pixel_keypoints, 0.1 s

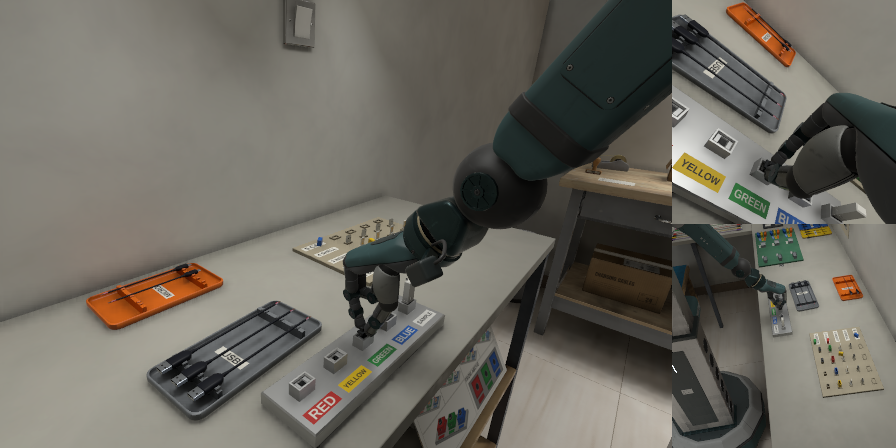R 38 124 474, -8 92 38, -68 -32 65, 0, tips 15 39 124, 16 55 125, 7 44 66. Base. Camera 328, 5 -94 -35

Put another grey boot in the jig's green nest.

R539520504534655503523643503t501505498i501495499m500500500 B500500500
